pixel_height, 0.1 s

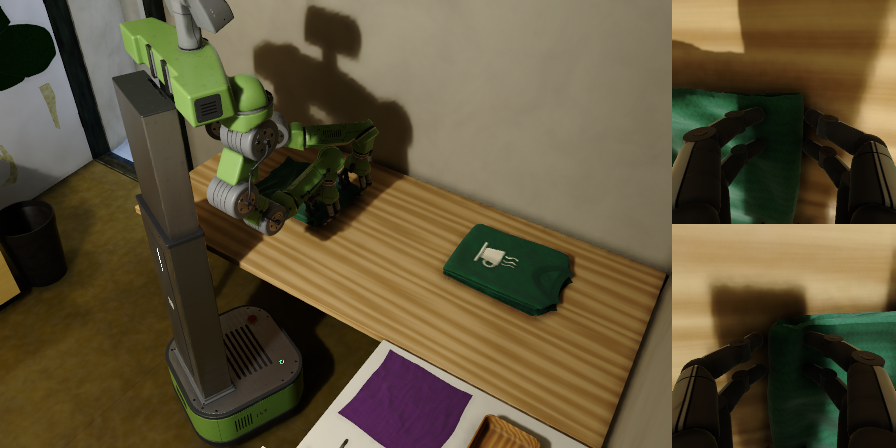R -53 1268 1586, -14 99 10, -81 -17 56, 40, tips 18 -28 147, 18 28 147, -18 28 147, -18 -28 146. L 60 1269 1749, -15 98 10, 81 18 -56, 40, tips 18 28 146, 18 -28 147, -18 -28 147, -18 28 147. Base. Camera 1305, 0 64 77, 100 0 0

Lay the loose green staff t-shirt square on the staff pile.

R320217023500500500500t500500501i500500501m500500500r500500501 L351190022500500500501t500500500i500500500m500500500r500499500 B500500500
